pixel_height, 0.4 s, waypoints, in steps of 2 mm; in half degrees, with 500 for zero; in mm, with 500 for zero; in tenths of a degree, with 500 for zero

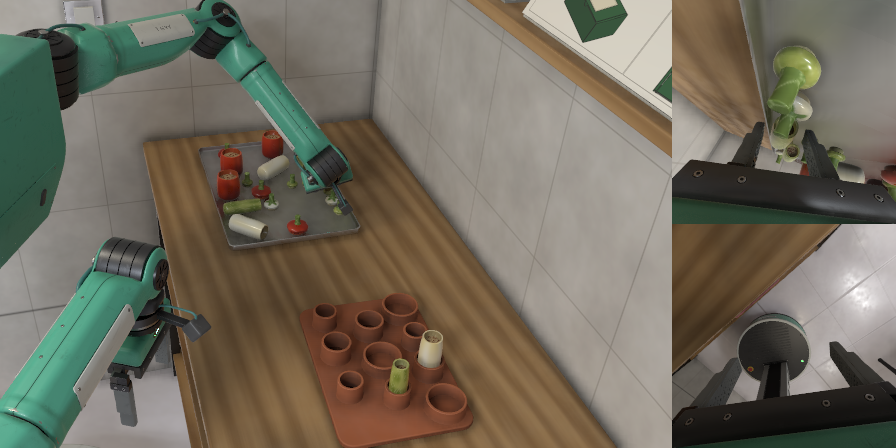R -228 814 753, 0 100 0, -19 0 -98, 110. L 24 975 1563, 2 68 74, -95 25 -21, 48. Base. Camera 1854, 3 57 82, 100 -5 0

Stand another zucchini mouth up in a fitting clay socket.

R145384520500500500500 L326183439501500499476 B500500500
